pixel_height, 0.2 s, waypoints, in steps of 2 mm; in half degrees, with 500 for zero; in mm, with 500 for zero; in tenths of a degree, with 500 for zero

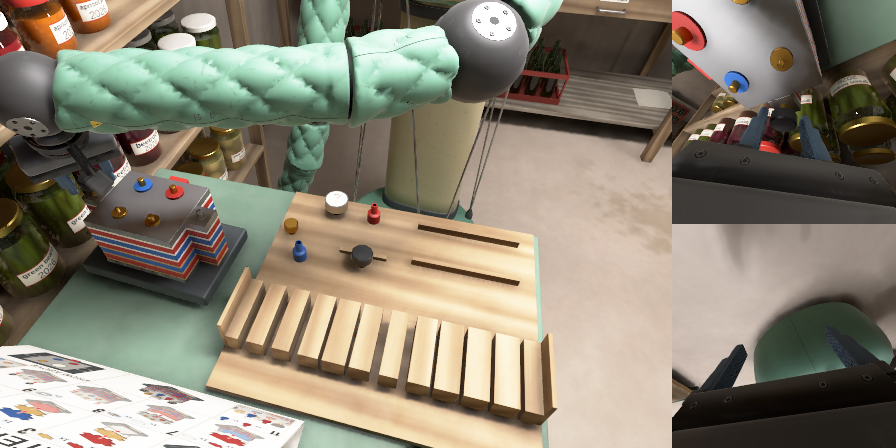R -107 1243 956, 45 87 20, -10 -18 98, 110. L -372 448 498, -22 91 36, -85 0 -53, 43. Base. Camera 1441, 0 74 67, 100 1 0

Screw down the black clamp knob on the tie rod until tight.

R307259099501500501500 L089178496500452500500 B500500499
